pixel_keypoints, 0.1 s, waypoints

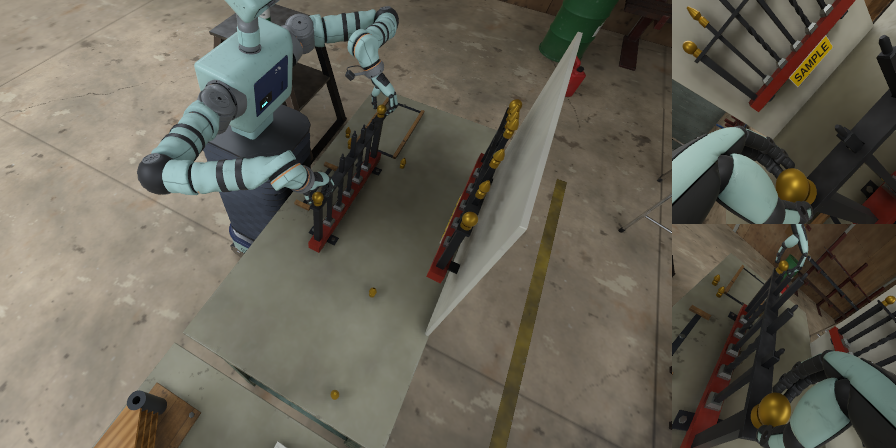R -50 -74 949, -4 54 84, 82 -47 34, 32, tips 12 17 104, 20 61 106, 5 61 105. L 151 -379 1158, -4 54 84, -87 -43 24, 33, tips 13 -16 104, 20 -62 105, 5 -61 105. Base. Camera 1015, 4 -54 -84

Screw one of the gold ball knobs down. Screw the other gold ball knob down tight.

R481413500474467496489447504t499500500m500500500 L550279499536324497554330501t501500500i501501500m500500500 B500501500
